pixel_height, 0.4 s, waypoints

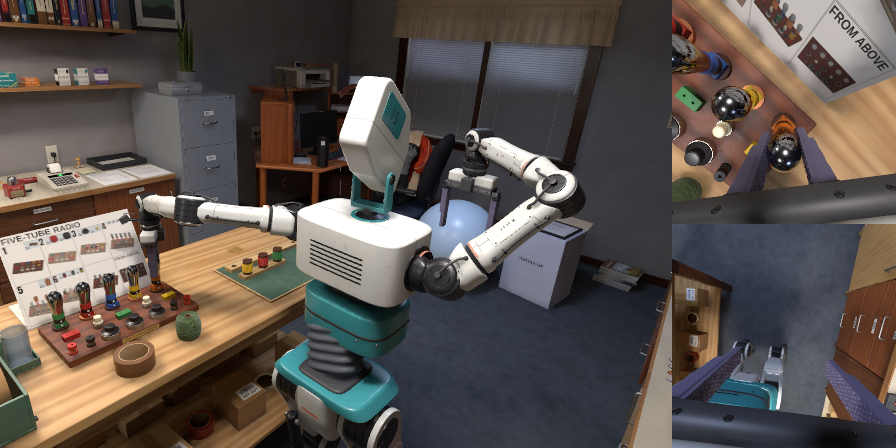R 400 478 1203, 0 100 0, 77 0 -64, 128. L -602 781 1411, 0 100 0, -20 0 98, 40. Base. Camera 884, 2 37 93, 100 -5 0

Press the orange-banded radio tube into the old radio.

R464228406 L154271100500501500461 B501500500
